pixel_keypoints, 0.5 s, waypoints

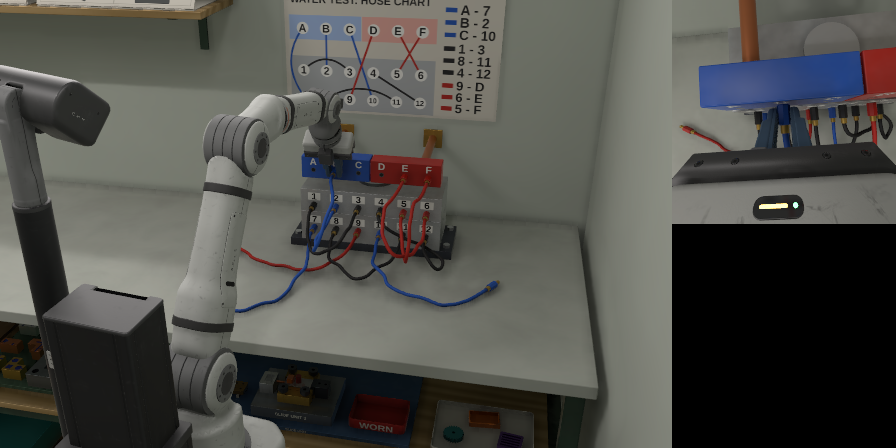R -5 -127 1798, 12 57 81, 97 9 -21, 15. Base. Camera 1739, -1 -90 -44

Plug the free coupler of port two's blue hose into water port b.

R490372498491420498502421499 B500500500
